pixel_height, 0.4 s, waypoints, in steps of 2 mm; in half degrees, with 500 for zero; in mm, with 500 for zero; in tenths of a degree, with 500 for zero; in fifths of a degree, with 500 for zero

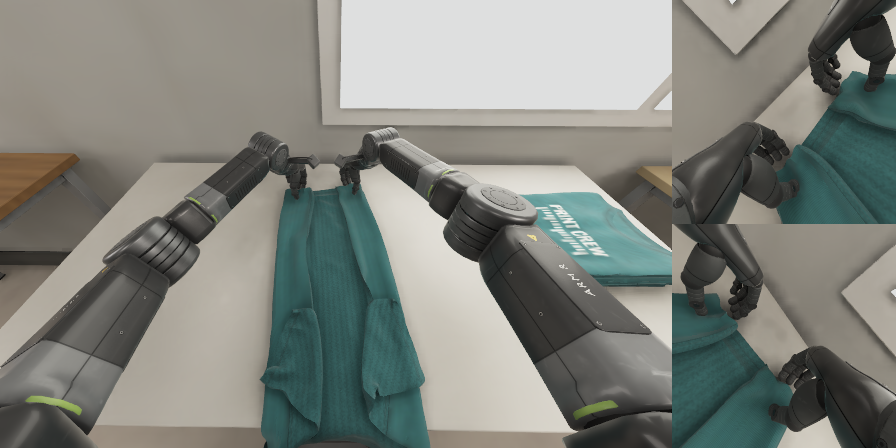R 47 486 600, 0 100 0, -47 0 88, 37, tips 15 20 125, 21 73 126, 4 72 125, -12 72 122, -28 75 109. L -118 488 579, 0 100 -2, -21 -2 -98, 37, tips 15 -21 124, 21 -73 125, 4 -73 125, -12 -72 122, -28 -74 109. Base. Head 0 42. Camera 1310, 0 75 67, 100 0 0

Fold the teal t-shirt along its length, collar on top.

R349184415500500500499t500500500i500500500m500500500r500502500l500502500 L298188414500500500501t500500500i500500500m500499500r500498500l500499500 B500500500
